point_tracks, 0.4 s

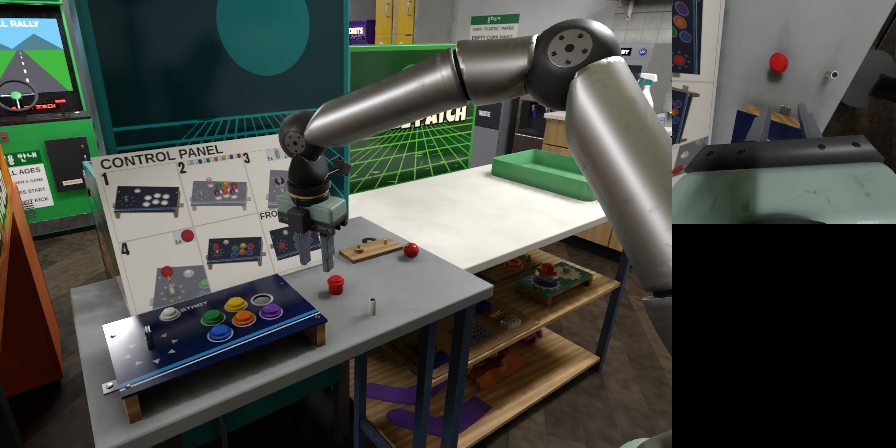R -34 64 781, 6 89 46, 83 20 -51, 39. Base. Camera 456, -1 -92 -38
0: (309.2, 196.9, 0.726)
1: (302.1, 255.3, 0.796)
2: (329.3, 263.5, 0.766)
base: (0.000, 0.000, 0.000)

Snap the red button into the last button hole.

0: (325.8, 199.5, 0.732)
1: (310.0, 252.2, 0.809)
2: (342.2, 251.2, 0.812)
